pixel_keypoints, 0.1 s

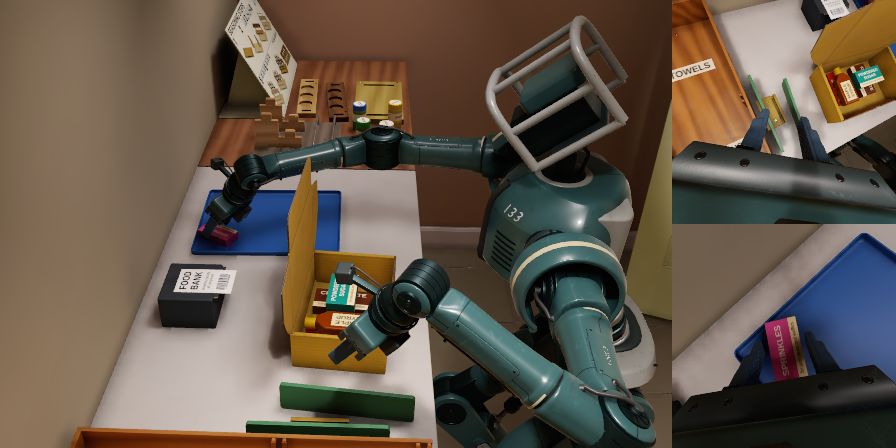R -278 4 1761, -46 55 70, 53 -46 71, 57. L 18 185 1142, -45 49 75, 62 -44 65, 41. Base. Camera 1005, -1 -84 -55

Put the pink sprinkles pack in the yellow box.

R399462504370518503391496503 L550634500 B500500500
